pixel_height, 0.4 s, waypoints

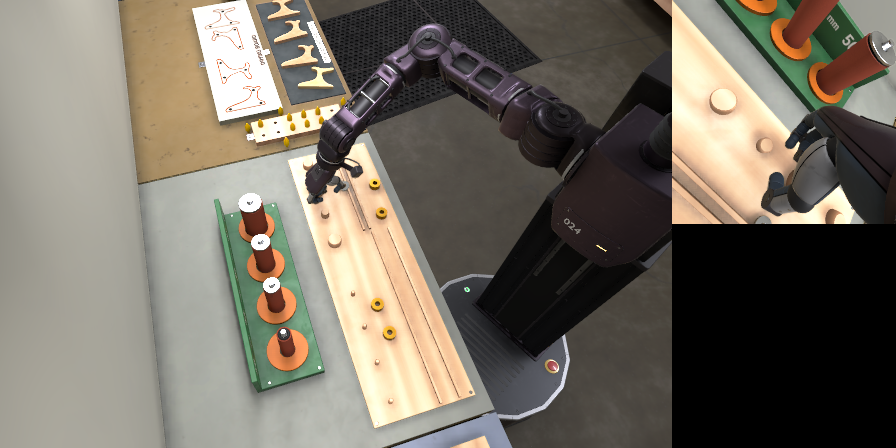R -9 966 677, 32 94 14, -85 35 -38, 19, tips 14 17 91, 14 62 92, 5 37 63, -8 34 55, -18 33 50. Base. Camera 1028, 1 85 52, 100 -1 0

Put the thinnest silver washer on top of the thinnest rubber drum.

R341181027506514494501t500500500i500500500m500500500r500500500l500500500 B500500500
